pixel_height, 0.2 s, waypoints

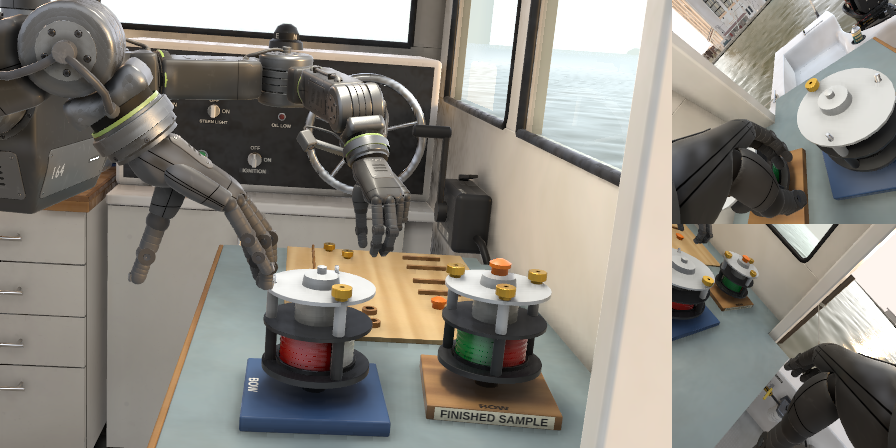R -97 198 643, 0 100 1, 97 0 23, 81, tips 13 -10 103, 18 89 104, 3 90 105, -11 90 102, -24 88 86. L 67 277 1080, 1 100 -1, -43 1 90, 32, tips 13 -17 105, 20 -62 105, 5 -62 105, -8 -34 55, -18 -33 50. Base. Camera 467, 2 23 97, 100 -7 0

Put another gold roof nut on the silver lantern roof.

R200271269500500500500 L376237179501478501499t500500500i500500500m500500500r500500500l500500500 B500500500
